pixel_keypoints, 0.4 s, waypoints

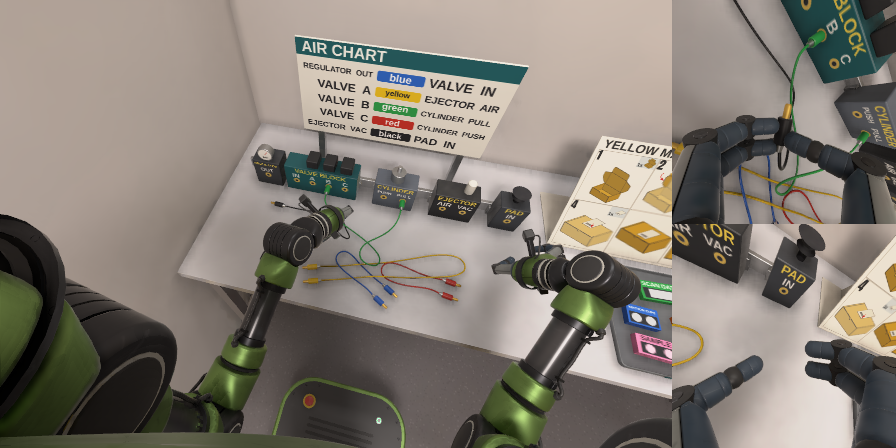R 444 76 746, 33 -15 93, 88 -29 -36, 40, tips 0 -29 129, 12 28 130, -12 28 130. L -5 3 825, 15 4 99, 77 -63 -9, 5, tips 0 9 126, 12 -13 131, -12 -13 130. Base. Camera 781, 0 -54 -84

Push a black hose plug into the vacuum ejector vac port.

R698568500673550498697543502t500500500i500500500m500500500 L533513483543513480538517482t500483488i500519488m500516490 B500500500
